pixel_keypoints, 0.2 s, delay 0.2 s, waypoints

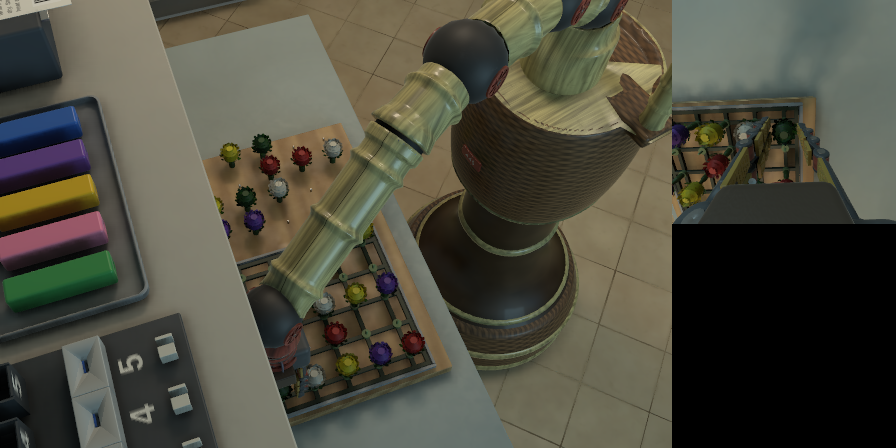R -90 259 1219, -2 51 86, -94 29 -19, 42. Camera 1272, 2 -51 -86

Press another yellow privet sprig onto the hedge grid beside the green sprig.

R428644492453679493413699492
